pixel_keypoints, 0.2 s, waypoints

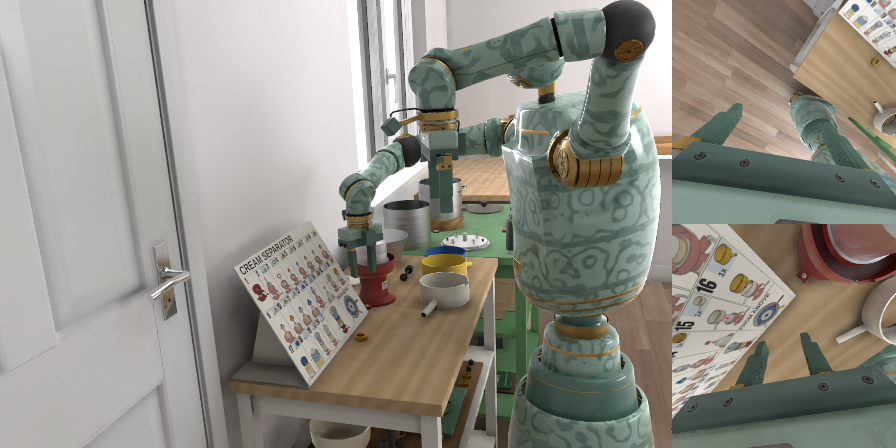R 70 120 1652, 8 96 25, 82 -21 54, 46. L 183 -45 1114, 8 97 24, 0 -24 97, 110. Base. Camera 662, -8 -97 -24

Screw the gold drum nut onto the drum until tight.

R521520483516593480533582486 L600358500597450500609472500 B500500500
